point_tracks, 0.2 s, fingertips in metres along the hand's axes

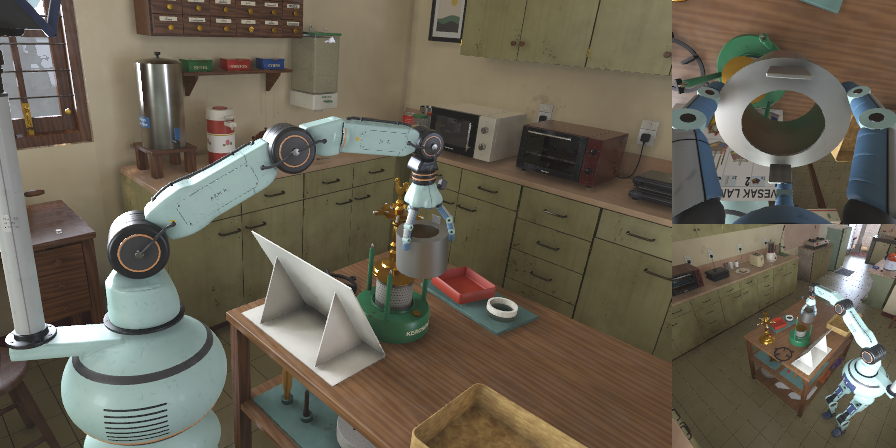R 231 28 1336, 5 91 42, 29 39 -87, 132, tips 0 -75 147, 64 36 148, -63 37 149. Base. Camera 846, 5 -92 -38
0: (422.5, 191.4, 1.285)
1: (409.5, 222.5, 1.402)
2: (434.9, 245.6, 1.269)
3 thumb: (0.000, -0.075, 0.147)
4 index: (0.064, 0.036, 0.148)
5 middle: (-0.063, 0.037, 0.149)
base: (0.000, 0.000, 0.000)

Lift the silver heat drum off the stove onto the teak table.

0: (429.6, 205.5, 1.256)
1: (416.6, 237.9, 1.364)
2: (440.7, 259.9, 1.244)
3 thumb: (0.002, -0.038, 0.149)
4 index: (0.017, 0.006, 0.144)
5 middle: (-0.028, 0.013, 0.151)
